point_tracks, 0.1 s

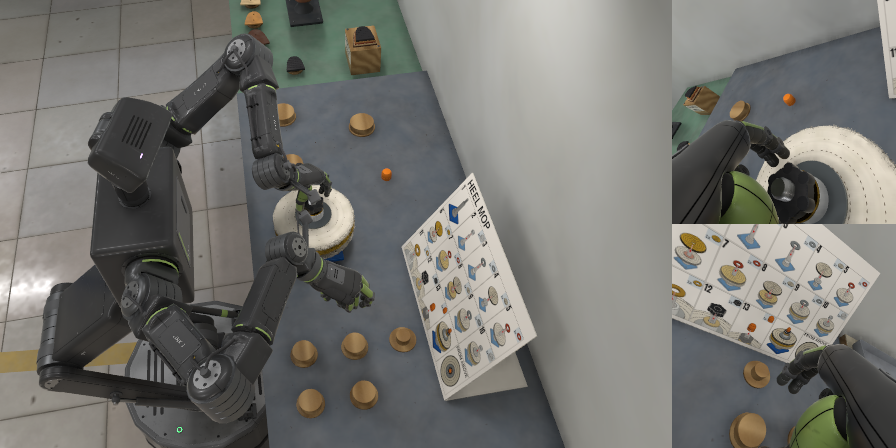R 20 160 1387, 5 58 81, 99 7 -11, 62, tips 15 8 124, 24 85 125, 6 85 125, -10 41 66, -21 39 59. L -56 -53 1549, 2 60 80, -62 64 -45, 70, tips 15 -5 125, 23 -90 126, 6 -89 126, -10 -40 66, -21 -39 59. Base. Camera 2182, -2 -60 -80
0: (342.0, 268.2, 1.289)
1: (325.4, 295.5, 1.391)
2: (363.0, 298.8, 1.382)
3: (0.015, 0.008, 0.124)
4: (0.024, 0.085, 0.125)
5: (0.006, 0.085, 0.125)
6: (-0.010, 0.041, 0.066)
7: (-0.021, 0.039, 0.059)
10: (309.2, 167.9, 1.453)
11: (299.9, 212.6, 1.529)
12: (323.7, 189.5, 1.570)
13: (0.015, -0.005, 0.125)
14: (0.023, -0.090, 0.126)
15: (0.006, -0.089, 0.126)
16: (-0.010, -0.040, 0.066)
17: (-0.021, -0.039, 0.059)
base: (0.000, 0.000, 0.000)

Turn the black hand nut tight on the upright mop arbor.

0: (342.0, 268.2, 1.289)
1: (325.4, 295.6, 1.391)
2: (363.1, 298.9, 1.382)
4: (0.024, 0.086, 0.125)
10: (309.3, 167.9, 1.453)
11: (303.0, 209.9, 1.533)
12: (320.8, 192.0, 1.565)
13: (0.015, -0.016, 0.125)
14: (0.023, -0.078, 0.126)
15: (0.006, -0.077, 0.126)
17: (-0.021, -0.040, 0.059)
base: (0.000, 0.000, 0.001)
